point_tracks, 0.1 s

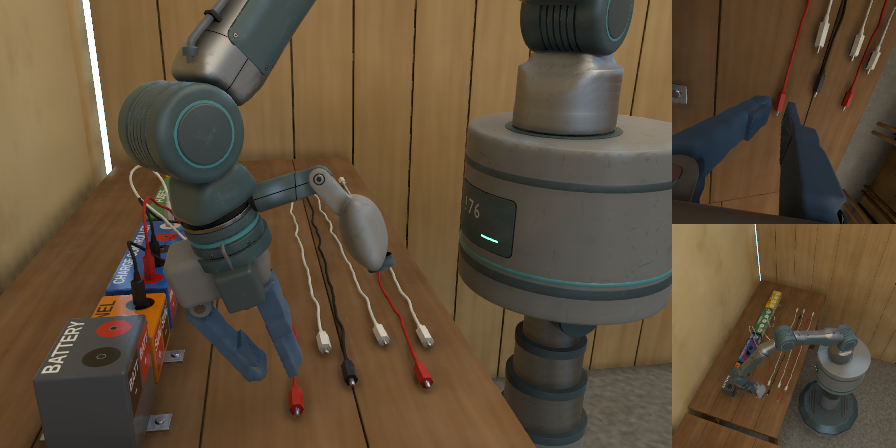R -51 132 583, 28 83 49, 95 -30 -4, 17. Base. Camera 1160, 0 -94 -34
0: (238.9, 260.5, 0.524)
1: (264.7, 363.5, 0.583)
2: (300.8, 352.5, 0.582)
base: (0.000, 0.000, 0.000)

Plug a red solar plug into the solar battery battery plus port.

0: (256.4, 276.5, 0.551)
1: (278.5, 373.3, 0.611)
2: (313.0, 362.1, 0.611)
